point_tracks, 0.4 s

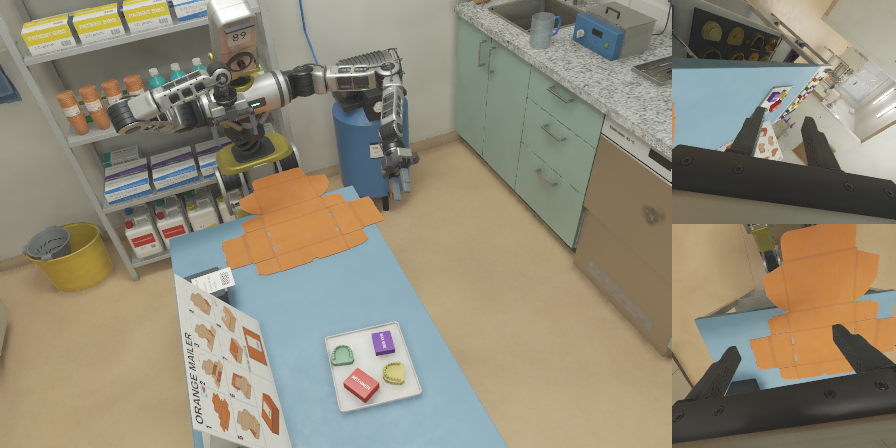R -311 -276 1675, 11 74 66, 92 -34 22, 110. L 194 -92 1577, 12 92 -37, 38 -39 -84, 45. Base. Camera 1165, -11 -74 -66
0: (226.0, 100.7, 1.595)
1: (215.5, 141.2, 1.661)
2: (255.3, 128.7, 1.689)
10: (394.4, 156.1, 1.621)
11: (406.4, 186.9, 1.550)
12: (395.7, 196.4, 1.604)
base: (0.000, 0.000, 0.000)

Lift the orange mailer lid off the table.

0: (226.0, 100.6, 1.595)
1: (215.6, 141.1, 1.661)
2: (255.3, 128.6, 1.689)
10: (380.3, 142.7, 1.623)
11: (389.6, 180.8, 1.594)
12: (376.5, 183.3, 1.648)
